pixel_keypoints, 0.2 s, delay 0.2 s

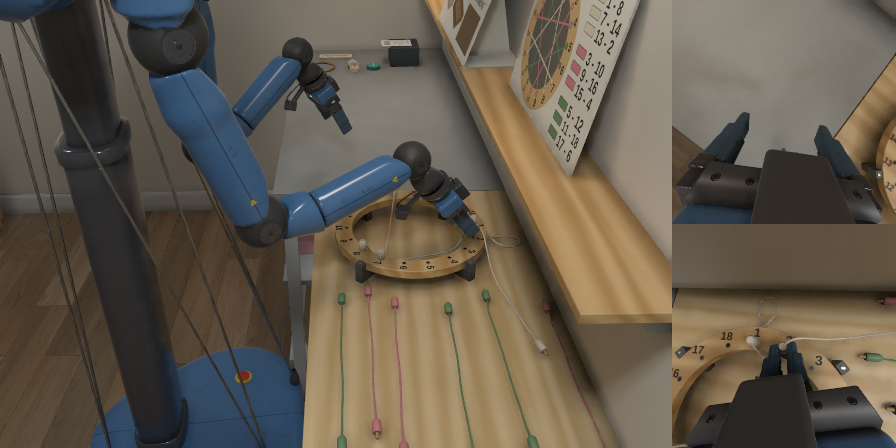R 284 7 1377, 61 58 53, 24 51 -83, 13. L 1 -272 1704, 42 61 67, 47 48 -74, 94. Base. Camera 1578, -2 -85 -53

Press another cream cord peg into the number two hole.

R601461506628508502633515510 L480293500 B500500500
